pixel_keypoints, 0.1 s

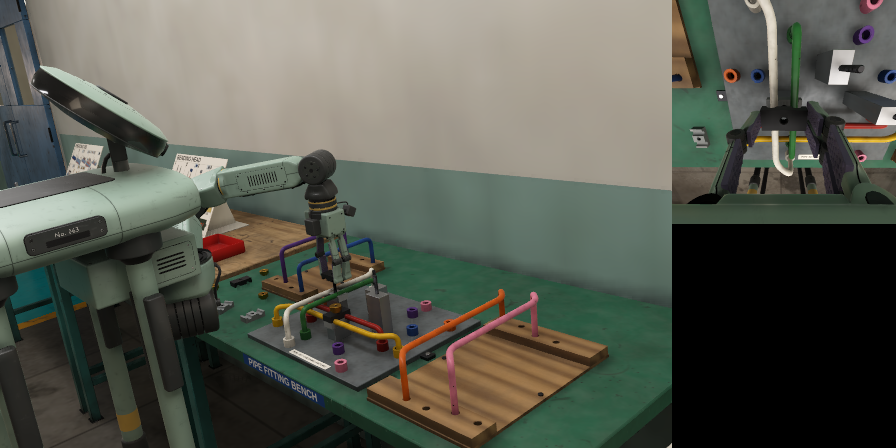R -8 108 1579, 14 95 27, 62 13 -77, 55. Base. Camera 652, -13 -95 -27

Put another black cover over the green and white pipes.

R488498501488568499505576503
